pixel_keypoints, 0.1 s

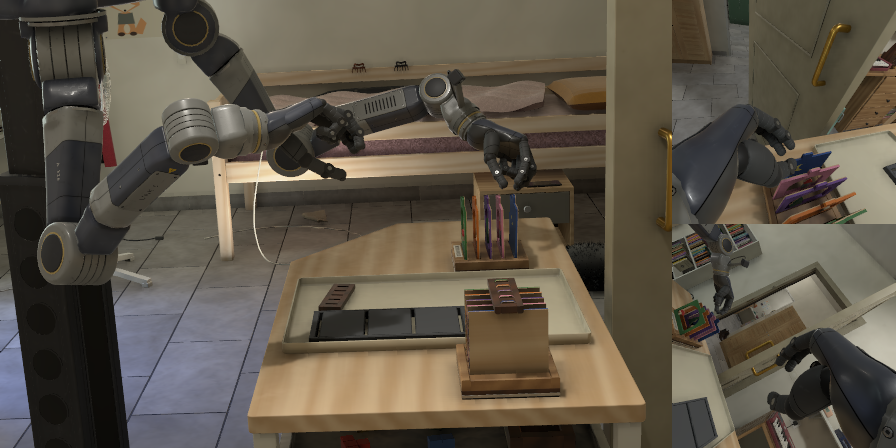R 14 -94 1588, 80 56 24, 42 -79 44, 36, tips 15 21 124, 24 72 126, 6 72 126, -10 40 66, -21 39 60. L 305 -75 1959, 0 85 -52, -100 5 7, 9, tips 15 -35 124, 24 -59 125, 6 -59 125, -10 -41 61, -22 -40 55. Base. Camera 1446, -6 -96 -27

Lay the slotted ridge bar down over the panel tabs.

R441327500t500500500i500500500m500501500l501500500 L667351500662434500682433500t500500500i500500500m500500500r500500503l501501502 B500500500
